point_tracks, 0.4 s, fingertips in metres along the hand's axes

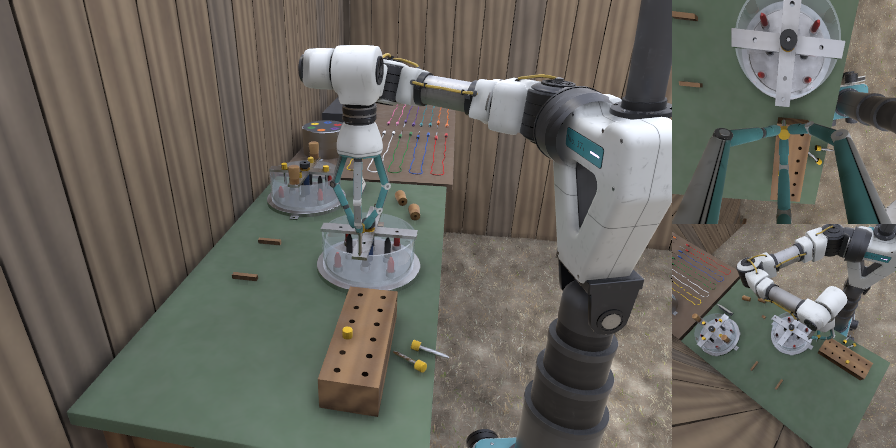R 46 1 961, 2 90 44, 80 25 -55, 12, tips 0 -12 199, 11 6 199, -11 6 199. Base. Camera 625, -2 -89 -45
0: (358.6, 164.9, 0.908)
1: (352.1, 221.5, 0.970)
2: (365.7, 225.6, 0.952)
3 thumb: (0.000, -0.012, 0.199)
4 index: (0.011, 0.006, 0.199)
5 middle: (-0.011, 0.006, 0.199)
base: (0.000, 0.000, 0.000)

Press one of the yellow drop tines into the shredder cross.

0: (361.6, 141.0, 0.969)
1: (358.0, 196.3, 1.027)
2: (366.0, 198.3, 1.016)
3 thumb: (0.000, -0.001, 0.195)
4 index: (-0.004, -0.002, 0.193)
5 middle: (0.005, -0.003, 0.192)
